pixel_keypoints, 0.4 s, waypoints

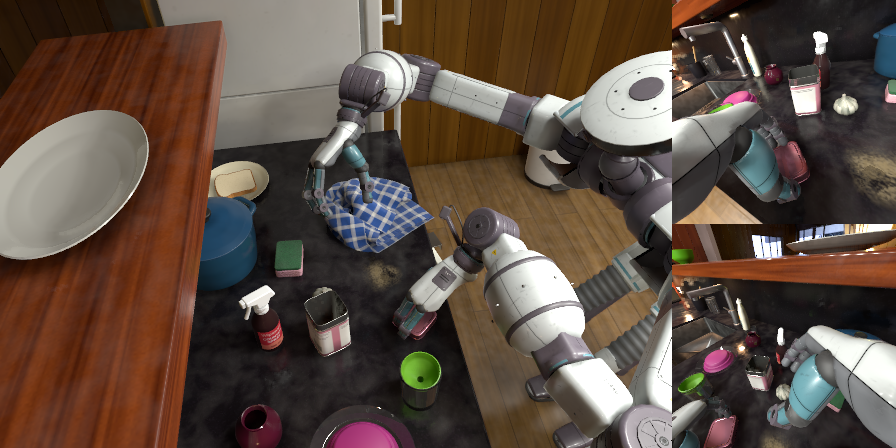R 21 -45 1156, 29 94 18, -91 33 -25, 74, tips 21 11 153, 30 105 154, 6 105 154. L 171 190 1187, -17 57 80, 67 -53 52, 68, tips 22 -12 154, 30 -97 155, 6 -105 155. Camera 1008, -7 -72 -69

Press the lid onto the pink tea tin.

R492386500530455501488479499t500499500i500500500m500499500 L581553446577583448554611457t502464494i499522496m500519497
